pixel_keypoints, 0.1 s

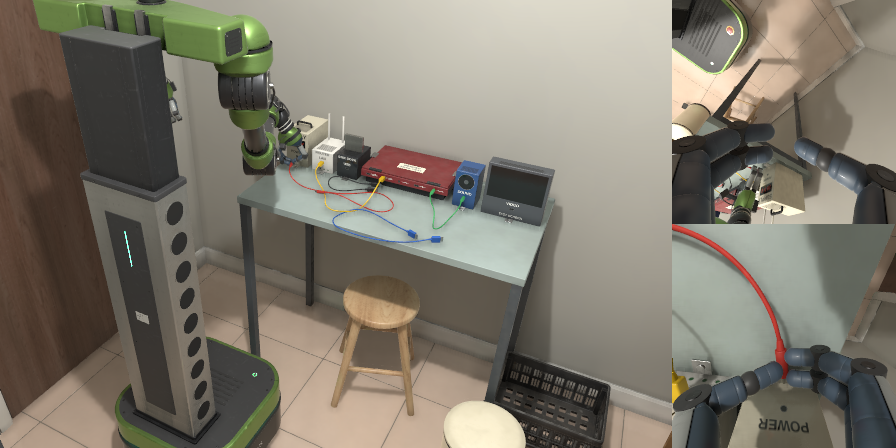R -168 -226 2168, -1 79 61, -98 -13 16, 2, tips 0 -10 127, 12 9 130, -12 9 131. L -569 -378 2079, 28 78 56, -20 -53 83, 18, tips 0 18 129, 12 -17 130, -12 -17 130. Base. Camera 1003, 2 -85 -53

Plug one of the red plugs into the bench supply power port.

R454372488456415489453415487t500507496i500494496m500491495 L328298500t500500500i500500500m500500500 B500500500
